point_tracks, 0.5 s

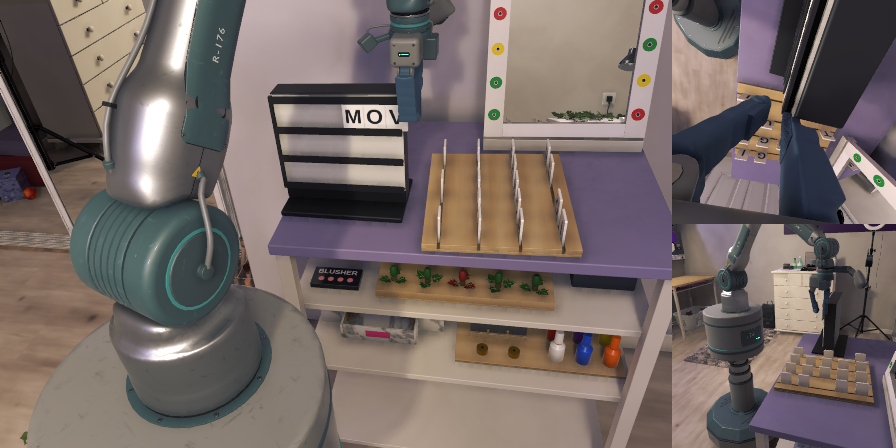R 134 -199 977, 10 81 58, 27 -58 77, 18. Camera 638, -11 -80 -58
0: (409.3, 43.6, 0.907)
1: (408.7, 115.8, 0.962)
2: (412.3, 106.6, 0.991)

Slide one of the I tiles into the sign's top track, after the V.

0: (424.7, 41.5, 0.901)
1: (423.1, 114.2, 0.956)
2: (426.5, 105.0, 0.985)
